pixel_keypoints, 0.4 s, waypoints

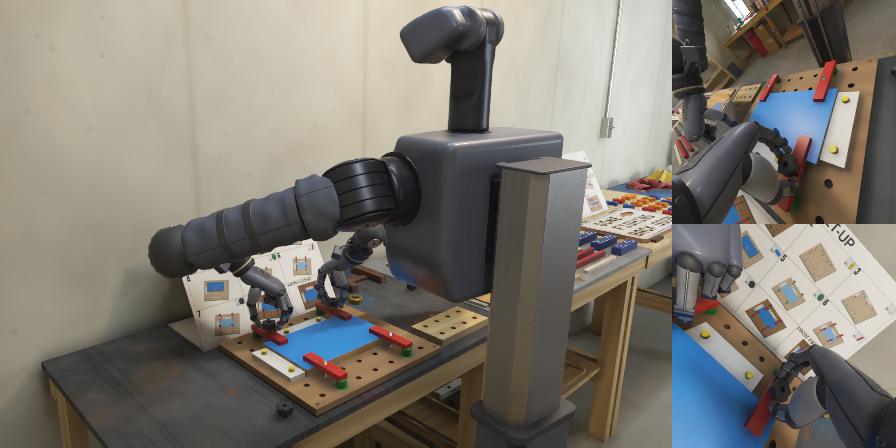R -8 196 1460, 1 96 27, -78 -16 61, 34, tips 15 22 125, 24 70 126, 6 70 125, -10 42 56, -22 42 51. L -156 230 1332, -1 97 26, -100 0 -1, 34, tips 15 -22 124, 25 -71 125, 6 -71 125, -10 -43 56, -22 -42 51. Base. Camera 628, 0 -96 -26

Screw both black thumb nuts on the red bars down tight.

R496546500508611513485613486t500500500i500501500m500502500r500498506l500498504 L431573499422651484443639515t500500500i500499500m500499500r500502505l500502505 B500500500
